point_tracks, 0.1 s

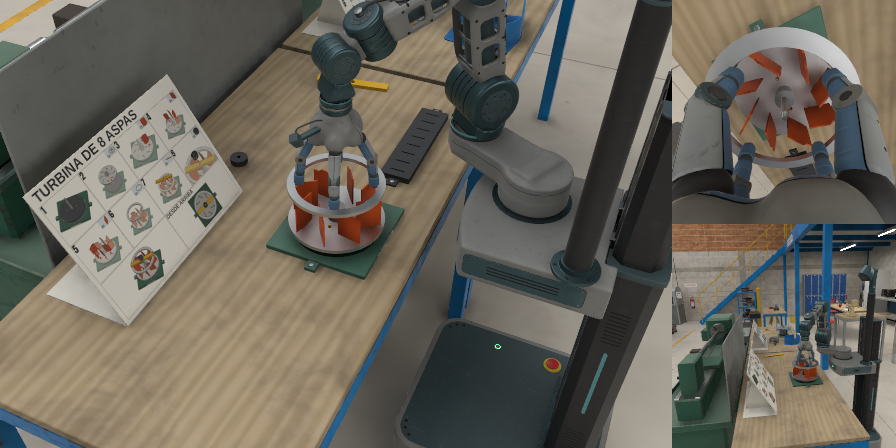R 0 -93 1456, 0 74 68, 5 -68 74, 128, tips 0 -74 163, 72 0 165, 0 72 165, -74 0 164. Base. Camera 1070, -1 -73 -68
0: (334.9, 125.1, 1.374)
1: (332.9, 200.0, 1.401)
2: (336.7, 152.7, 1.510)
3: (0.000, -0.074, 0.163)
4: (0.072, 0.000, 0.165)
5: (0.000, 0.072, 0.165)
6: (-0.074, 0.000, 0.164)
base: (0.000, 0.000, 0.000)

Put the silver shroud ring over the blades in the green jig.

0: (334.9, 128.4, 1.381)
1: (332.8, 208.6, 1.397)
2: (337.4, 150.4, 1.529)
3: (0.000, -0.124, 0.137)
4: (0.133, 0.000, 0.128)
5: (0.000, 0.133, 0.128)
6: (-0.133, 0.000, 0.128)
